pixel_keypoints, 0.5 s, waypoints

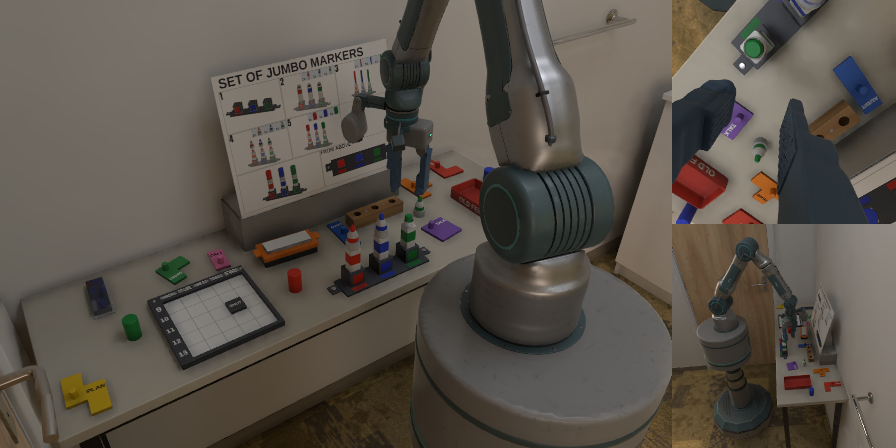R 131 -83 1218, 2 83 56, -89 -24 38, 40. Base. Camera 784, -2 -82 -57

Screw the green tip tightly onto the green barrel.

R577363557584431572562441535 B500500500
